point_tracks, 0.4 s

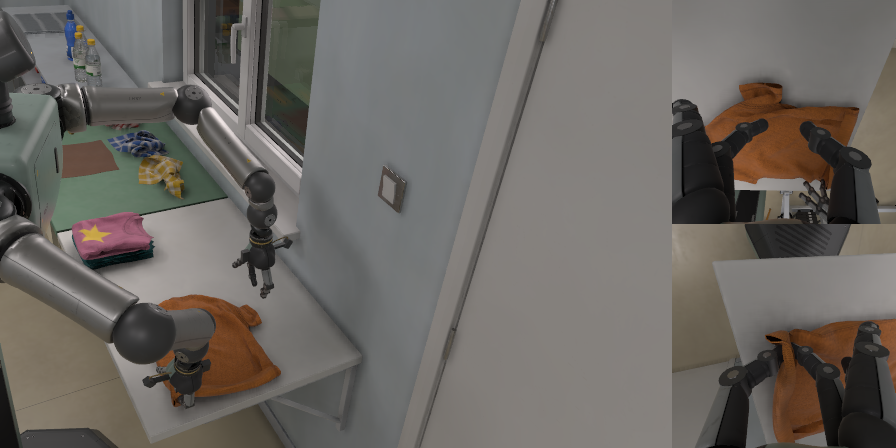R -372 415 1571, -25 66 71, -48 -72 50, 0, tips 0 -4 143, 23 87 141, 0 8 150, -23 78 145. L -207 169 1758, -10 84 54, 53 50 -68, 36, tips 0 28 145, 23 -98 133, 0 -26 146, -23 -103 129. Base. Camera 2049, 12 -82 -55
0: (185.0, 370.4, 1.486)
1: (181.9, 399.0, 1.566)
2: (178.9, 391.9, 1.576)
3: (0.000, -0.004, 0.143)
4: (0.023, 0.087, 0.141)
5: (0.000, 0.008, 0.150)
6: (-0.023, 0.078, 0.145)
10: (259.6, 249.4, 1.693)
11: (262.8, 291.8, 1.739)
12: (253.4, 279.9, 1.777)
13: (0.000, 0.028, 0.145)
14: (0.023, -0.098, 0.133)
15: (0.000, -0.026, 0.146)
16: (-0.023, -0.103, 0.129)
base: (0.000, 0.000, 0.000)

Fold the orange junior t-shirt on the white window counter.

0: (185.0, 370.3, 1.486)
1: (181.9, 398.9, 1.566)
2: (178.9, 391.8, 1.576)
3: (0.000, 0.016, 0.131)
4: (0.023, 0.089, 0.140)
5: (0.000, -0.036, 0.117)
10: (253.5, 246.4, 1.741)
11: (255.6, 287.4, 1.788)
12: (246.7, 275.6, 1.826)
14: (0.023, -0.103, 0.129)
15: (0.000, -0.026, 0.147)
base: (0.000, 0.000, -0.001)
